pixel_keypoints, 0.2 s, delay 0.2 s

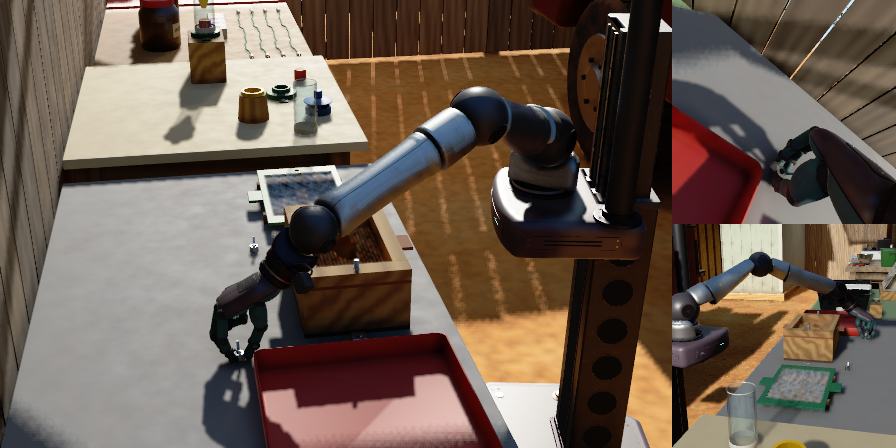R -154 204 1538, -5 90 43, -99 2 -16, 9, tips 15 34 124, 24 58 126, 6 58 126, -10 42 56, -22 41 51. Base. Camera 870, 0 -90 -44

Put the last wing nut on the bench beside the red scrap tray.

R404583497422680499386682496t500481500i500519499m500517499r500499502l500499503 B500500500
